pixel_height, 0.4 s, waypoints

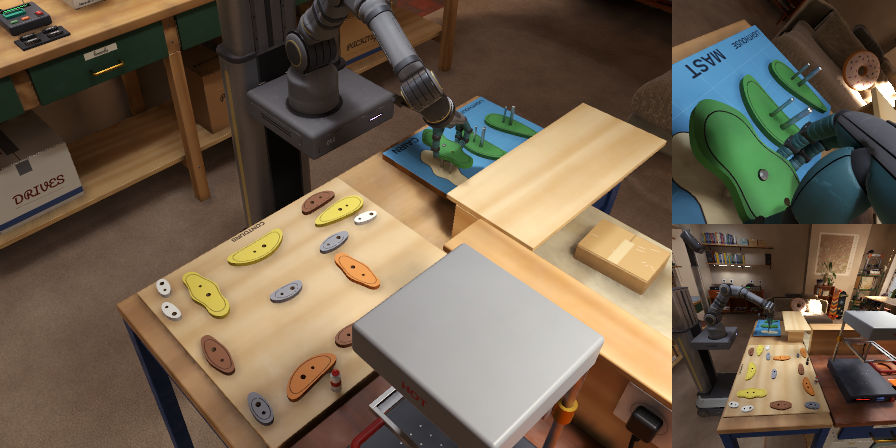R 222 834 1115, 0 100 0, 80 0 60, 53, tips 13 6 104, 18 72 105, 4 72 105. Base. Camera 916, -2 69 73, 100 2 0

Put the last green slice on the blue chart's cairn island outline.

R446156054500501500485t501522497i500487499m500491499 B500500500
